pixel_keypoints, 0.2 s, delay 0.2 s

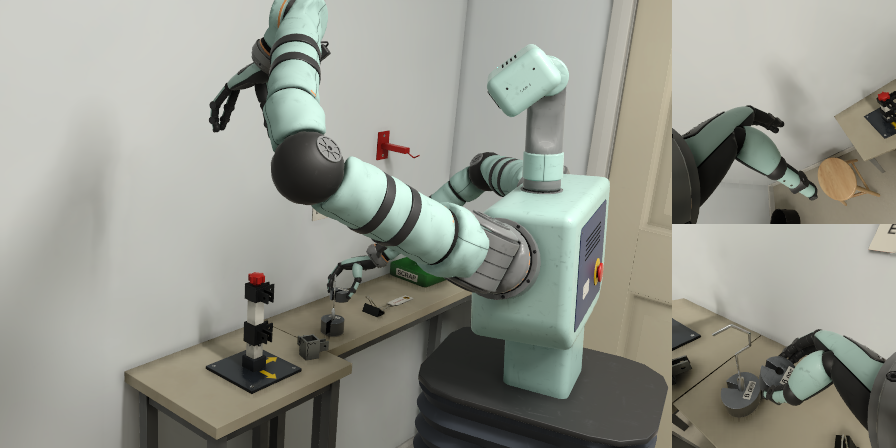R 10 170 1963, -38 90 -23, -83 -21 52, 39, tips 12 13 105, 18 65 105, 3 65 105. L -144 -152 1251, -6 95 29, 89 18 -43, 81, tips 13 10 103, 18 -89 104, 3 -89 105. Base. Camera 826, 6 -95 -29

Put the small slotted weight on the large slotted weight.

R523534493514603495498596490t503530491i499480495m501488497 L411243500 B500500500
